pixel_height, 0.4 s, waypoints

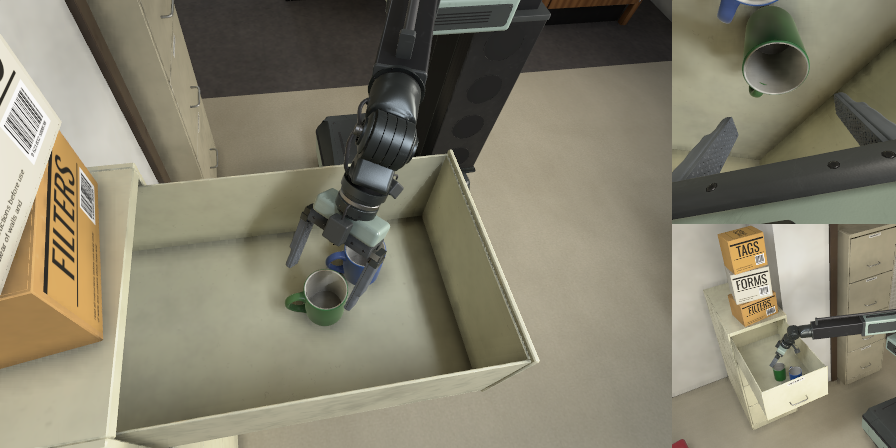R 6 635 285, -31 86 -41, 80 1 -60, 110. Camera 791, 4 85 53, 100 -5 0

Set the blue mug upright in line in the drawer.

R358247121541498469500
